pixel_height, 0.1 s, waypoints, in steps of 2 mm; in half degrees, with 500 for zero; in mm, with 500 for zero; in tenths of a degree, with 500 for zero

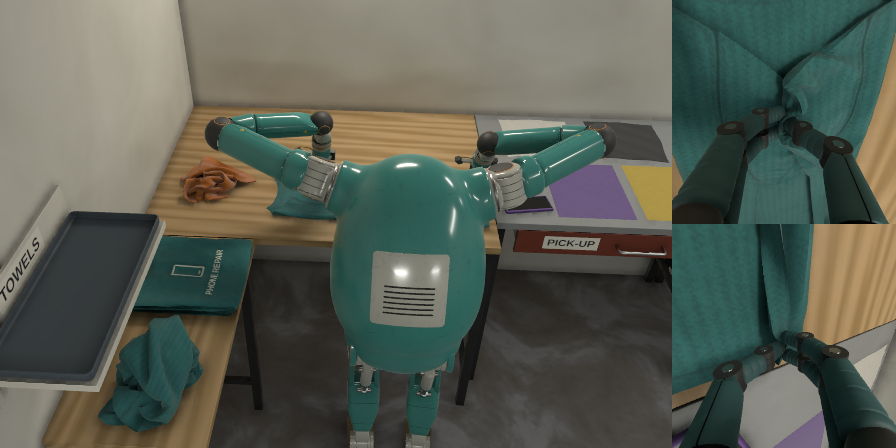R 458 1240 1767, 3 86 50, 4 -51 86, 0, tips 0 -8 145, 12 4 147, -12 5 147. L -40 1230 1727, 0 99 14, 17 -14 98, 0, tips 0 7 146, 12 -7 147, -12 -6 147. Base. Camera 2074, 0 63 78, 100 0 0

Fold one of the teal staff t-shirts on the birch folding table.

R474177417484500501500t500525485i500479489m500481490 L321182422492499500500t500473484i500523488m500520490 B500500500
